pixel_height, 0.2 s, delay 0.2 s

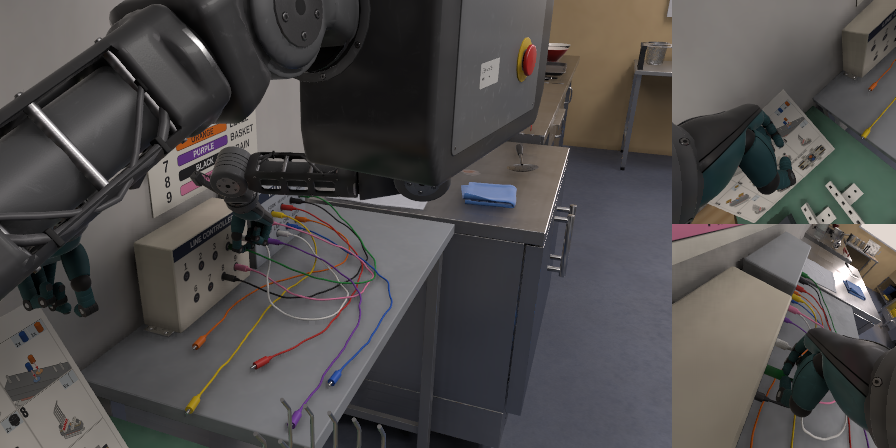R -193 572 1209, -19 98 -9, 48 17 86, 0, tips 16 38 106, 20 54 108, 7 45 63, -10 44 55. L -322 406 674, 18 98 -11, 81 -21 -54, 8, tips 17 -30 107, 18 -64 108, 6 -44 74, -10 -40 66. Base. Camera 672, 0 39 92, 100 0 0

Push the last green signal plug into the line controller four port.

R237250104500500501500t503512493i501488493m500500500r500499500 L072316266500500500501t500501500i500500500m500500500r500500500 B500500500
